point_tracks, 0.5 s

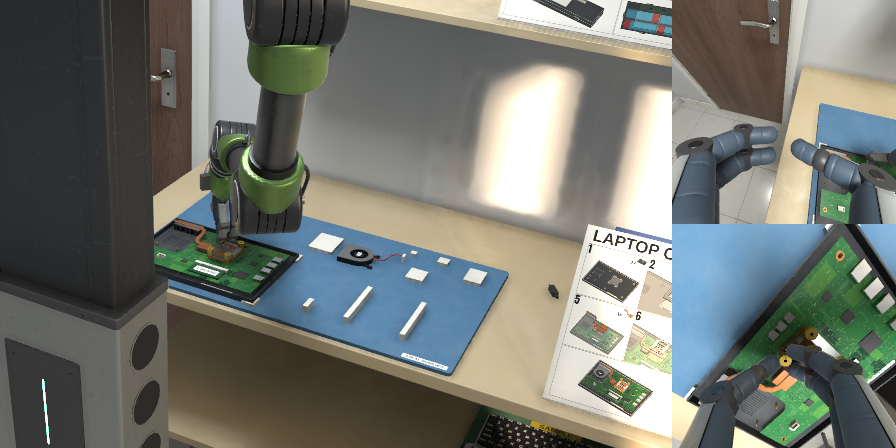R -227 18 1953, -5 90 43, 40 41 -82, 7, tips 0 -14 145, 12 11 146, -12 11 146. L -462 -224 1906, 11 28 95, 97 19 -17, 12, tips 0 15 129, 12 -14 130, -12 -14 131. Base. Camera 1854, 7 -88 -47
0: (222.2, 177.3, 1.901)
1: (220.1, 229.3, 1.964)
2: (224.3, 235.0, 1.942)
3: (0.000, -0.014, 0.145)
4: (0.012, 0.011, 0.146)
5: (-0.012, 0.011, 0.146)
10: (77.8, 83.8, 1.791)
11: (107.7, 110.4, 1.903)
12: (92.4, 107.6, 1.909)
13: (0.000, 0.015, 0.129)
14: (0.012, -0.014, 0.130)
15: (-0.012, -0.014, 0.131)
base: (0.000, 0.000, 0.000)

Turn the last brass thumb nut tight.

0: (220.2, 177.2, 1.898)
1: (216.1, 229.6, 1.959)
2: (227.1, 234.3, 1.942)
4: (0.012, 0.014, 0.146)
5: (-0.012, 0.014, 0.147)
10: (77.9, 83.9, 1.791)
11: (107.8, 110.5, 1.903)
12: (92.5, 107.6, 1.909)
15: (-0.012, -0.014, 0.130)
